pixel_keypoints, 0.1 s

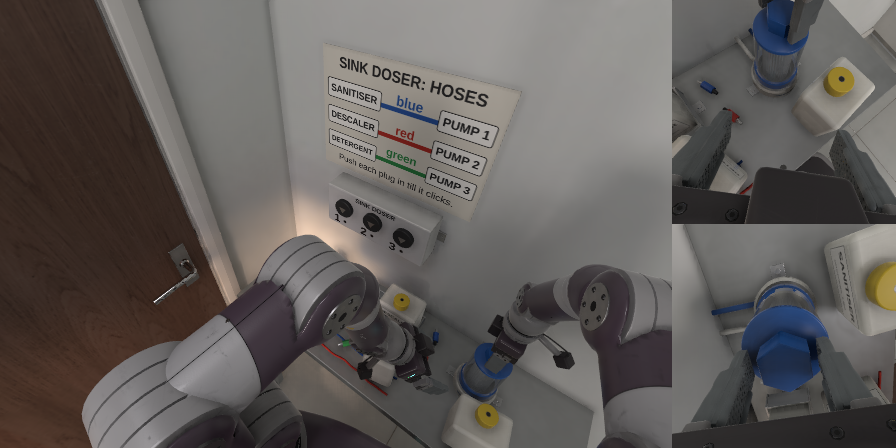R 371 300 759, 0 70 71, -63 56 -55, 58. L 202 295 699, 65 49 58, 11 70 -71, 92. Base. Camera 938, 0 -71 -70

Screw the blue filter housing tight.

R680656500666674500653713500 L564683500 B500500500
